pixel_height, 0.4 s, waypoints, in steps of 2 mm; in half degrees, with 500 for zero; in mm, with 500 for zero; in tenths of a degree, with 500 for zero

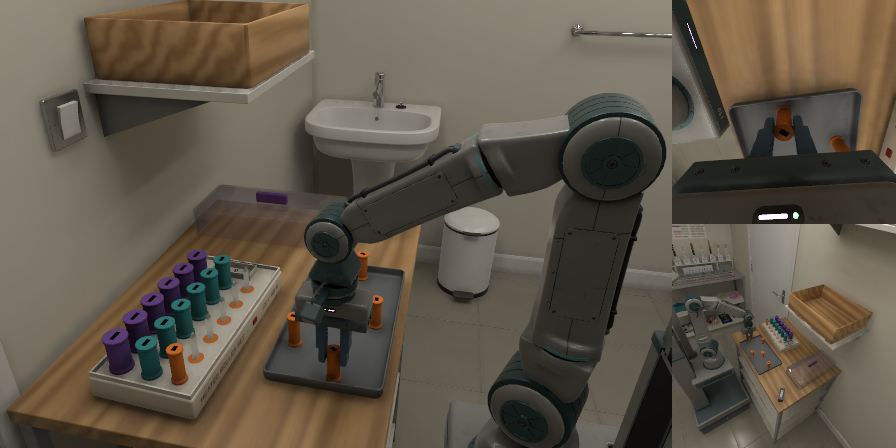R 2 573 640, 0 100 0, -97 0 26, 24. Base. Camera 1450, 0 46 89, 100 -1 0

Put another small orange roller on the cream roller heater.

R312328464500503499494
